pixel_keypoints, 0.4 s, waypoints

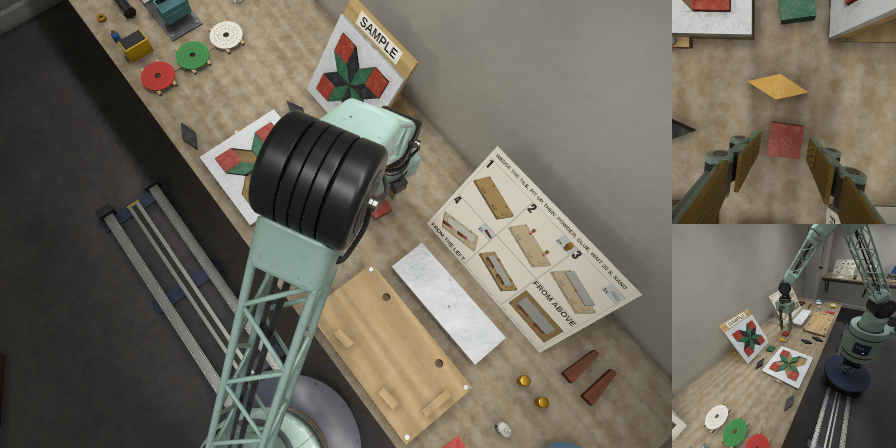R 111 -66 1295, -1 32 95, 86 -48 17, 66. Base. Camera 1272, -1 -33 -94

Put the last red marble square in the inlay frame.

R545441526528479524556457523 B500500500
